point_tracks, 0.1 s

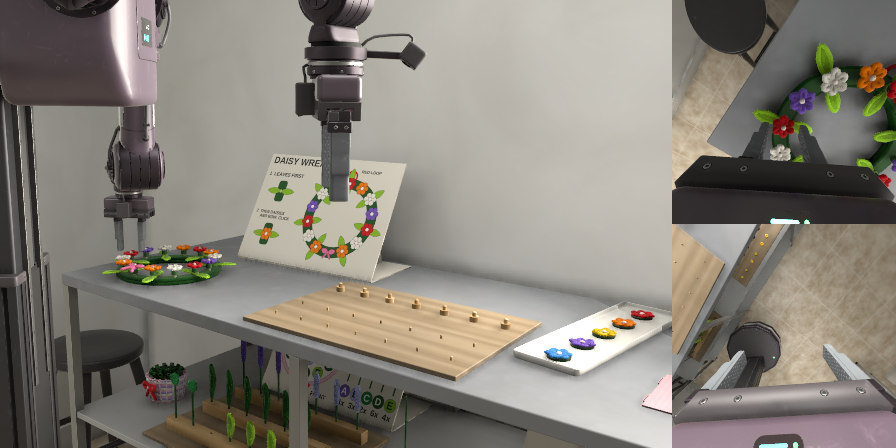R -2 -47 813, -1 98 18, 9 18 -98, 110. L -503 53 1734, -1 98 19, 100 3 -8, 42. Base. Camera 434, 1 -98 -18
0: (334.6, 75.6, 0.791)
1: (328.8, 175.4, 0.877)
2: (338.5, 189.9, 0.749)
10: (128.0, 196.4, 1.711)
11: (142.3, 245.1, 1.731)
12: (117.9, 244.3, 1.736)
base: (0.000, 0.000, 0.000)

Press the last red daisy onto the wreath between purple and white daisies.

0: (334.6, 75.7, 0.791)
1: (328.9, 175.4, 0.877)
2: (338.6, 190.0, 0.749)
10: (130.9, 187.6, 1.719)
11: (145.4, 236.0, 1.742)
12: (121.1, 235.2, 1.747)
